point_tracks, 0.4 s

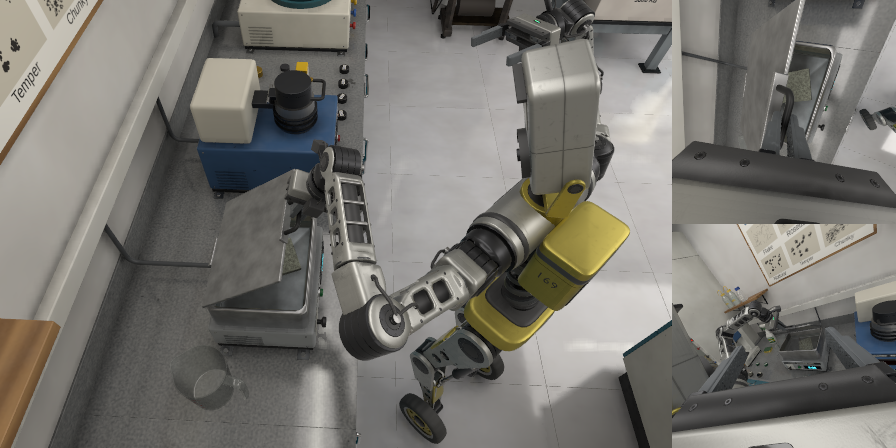R 333 -368 982, -90 40 -16, -39 -59 70, 110. L -79 -24 988, -42 39 82, 90 28 33, 10. Camera 1176, 0 -58 -82
0: (540.2, 29.7, 1.001)
1: (513.2, 59.4, 0.936)
2: (474.5, 39.0, 1.028)
10: (320.1, 186.3, 0.890)
11: (304.1, 214.0, 0.993)
12: (291.1, 209.8, 0.983)

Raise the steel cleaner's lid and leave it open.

0: (539.2, 29.7, 1.001)
1: (512.2, 59.5, 0.937)
2: (473.5, 39.1, 1.028)
10: (281.9, 165.1, 0.845)
11: (260.2, 193.1, 0.943)
12: (251.0, 189.3, 0.934)
